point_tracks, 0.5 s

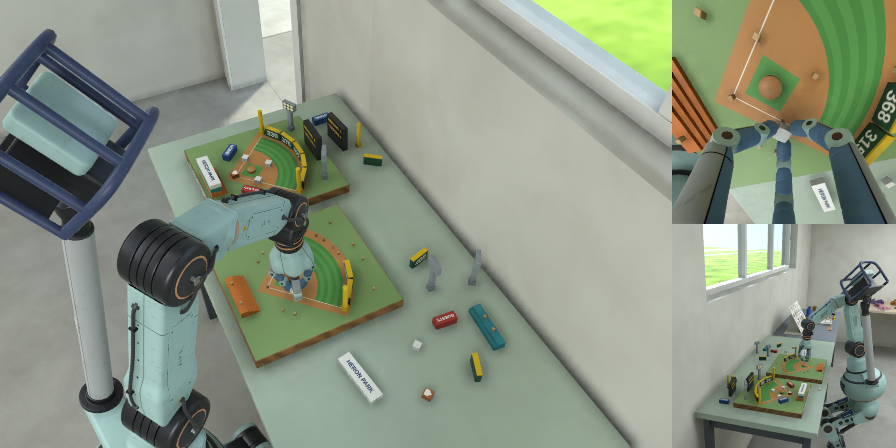R -91 143 1354, 4 68 73, 95 20 -24, 17, tips 0 -17 146, 14 8 146, -14 8 147. Base. Camera 1154, -1 -68 -74
0: (289.7, 251.9, 1.267)
1: (287.0, 284.8, 1.358)
2: (302.3, 288.5, 1.349)
3: (0.000, -0.017, 0.146)
4: (0.014, 0.008, 0.146)
5: (-0.014, 0.008, 0.147)
base: (0.000, 0.000, 0.000)

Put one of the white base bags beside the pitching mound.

0: (289.6, 254.4, 1.271)
1: (290.3, 287.3, 1.362)
2: (299.5, 289.5, 1.357)
3: (0.000, -0.012, 0.144)
4: (0.007, 0.004, 0.143)
5: (-0.007, 0.005, 0.143)
